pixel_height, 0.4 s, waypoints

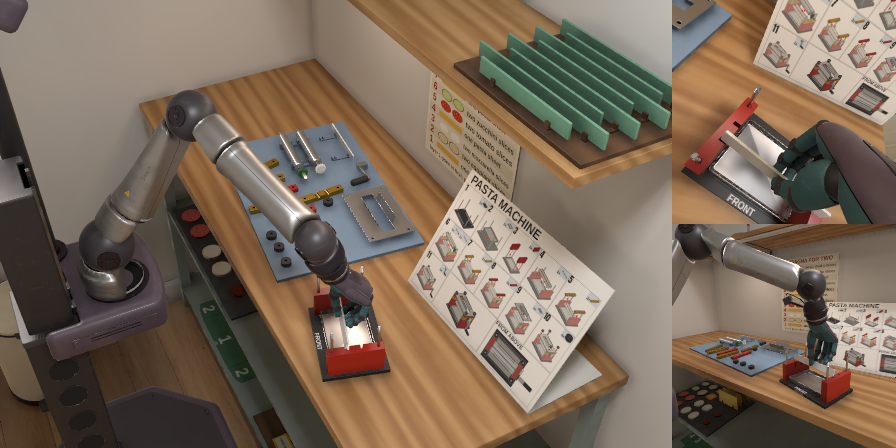R -1 1194 1118, -27 96 -1, 93 27 24, 0, tips 15 40 124, 21 55 125, 4 54 125, -12 53 121, -28 51 109. Base. Camera 1290, -1 65 76, 100 1 0

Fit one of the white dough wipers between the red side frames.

R341311093500500500500t500510497i500494497m500497499r500499500l500500500
